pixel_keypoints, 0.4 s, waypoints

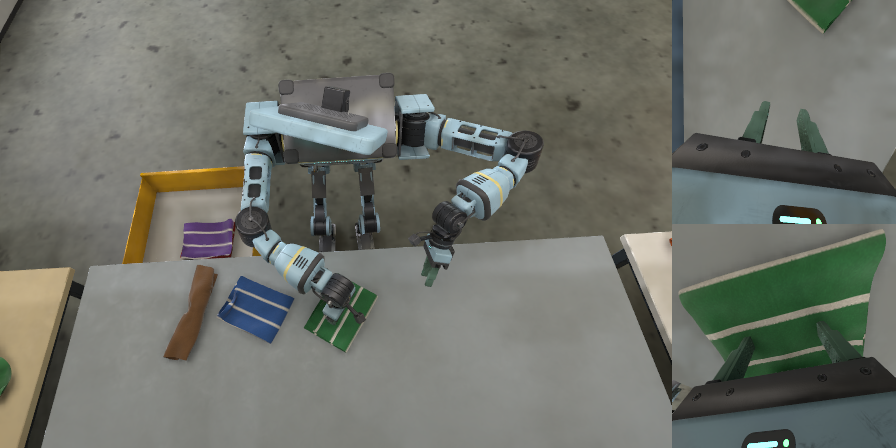R 15 272 1190, 5 45 89, -53 77 -36, 88. L 274 161 1115, -18 86 48, -1 -49 87, 39. Base. Camera 2000, -5 -45 -89

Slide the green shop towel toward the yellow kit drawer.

R502599510515597506493632512 L602528500 B500500500
